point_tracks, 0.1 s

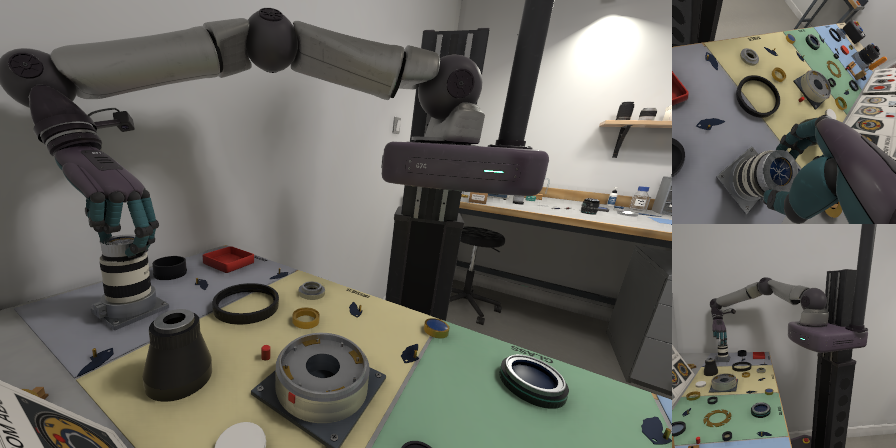R -323 26 453, -17 95 27, 95 23 -19, 43, tips 16 18 125, 24 76 125, 5 76 126, -10 43 56, -22 42 51. Base. Camera 281, 6 -96 -26
0: (118.7, 160.3, 0.420)
1: (103.5, 235.3, 0.459)
2: (137.7, 245.2, 0.447)
3: (0.016, 0.018, 0.125)
4: (0.024, 0.076, 0.125)
5: (0.005, 0.076, 0.126)
6: (-0.010, 0.043, 0.056)
7: (-0.022, 0.042, 0.051)
base: (0.000, 0.000, 0.000)

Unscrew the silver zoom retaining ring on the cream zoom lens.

0: (120.9, 159.9, 0.426)
1: (102.0, 238.9, 0.446)
2: (139.6, 241.0, 0.461)
3: (0.019, 0.066, 0.104)
4: (0.021, 0.052, 0.118)
5: (0.005, 0.051, 0.116)
